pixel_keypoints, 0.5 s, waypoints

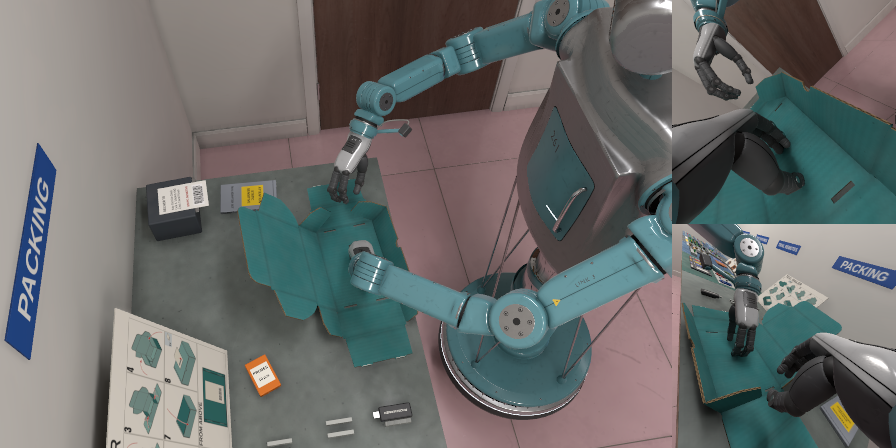R 34 -71 1382, 1 79 61, -66 46 -59, 30, tips 16 28 123, 21 70 125, 4 75 124. L 57 113 1353, -4 55 83, 18 82 -54, 42, tips 15 -18 124, 21 -75 125, 4 -75 125. Base. Camera 1211, -2 -55 -84

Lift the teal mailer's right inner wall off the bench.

R509353536509421525499432509t499490502i501505501m500501500 L528537508528598506521558509t501499500i500494500m500500500 B500500500
